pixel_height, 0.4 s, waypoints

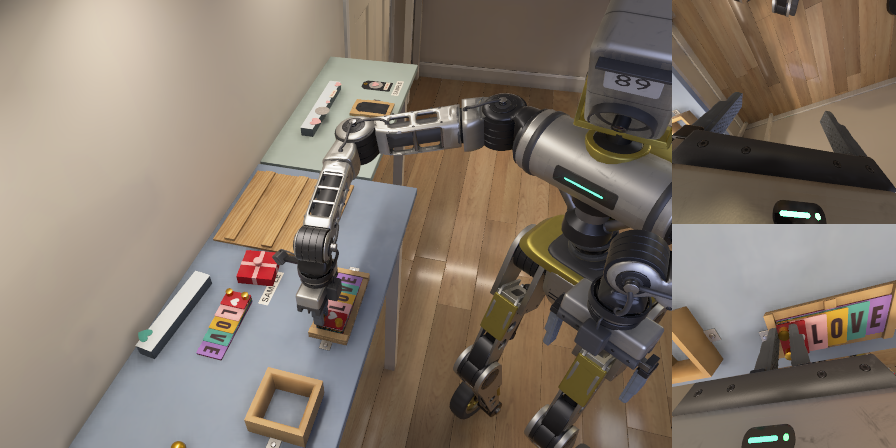R -77 903 685, 0 100 0, 31 0 95, 15. L 322 684 421, 0 100 0, 63 0 -78, 110. Base. Camera 952, -3 68 73, 100 5 0

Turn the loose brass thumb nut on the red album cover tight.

R320314049500606500496 L587362268 B500500500
